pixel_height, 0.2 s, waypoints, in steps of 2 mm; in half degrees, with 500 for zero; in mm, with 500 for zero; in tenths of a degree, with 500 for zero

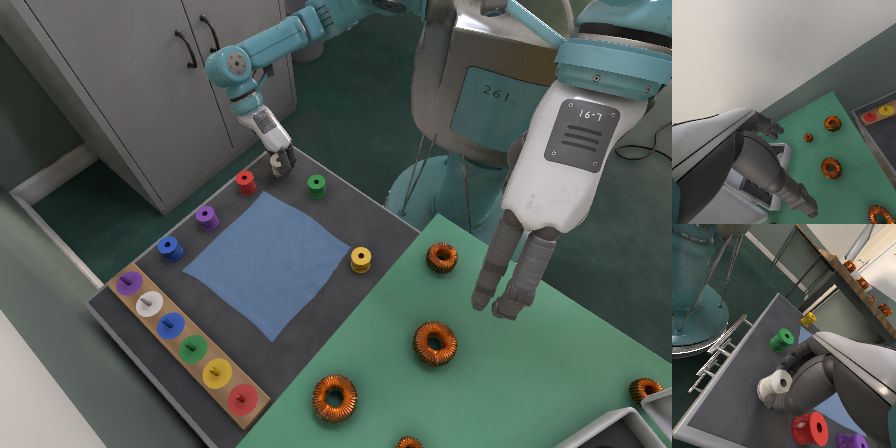R -136 717 583, 0 100 0, 64 0 -77, 30, tips 15 20 124, 21 66 126, 4 66 125. L 136 319 171, 0 100 0, 35 0 94, 96, tips 15 12 123, 21 -106 124, 4 -106 125. Base. Camera 1358, -2 86 51, 100 2 0

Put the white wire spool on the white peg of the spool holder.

R278152336500501500485t501514498i499491498m500495498 L501238520500500500500 B499500500
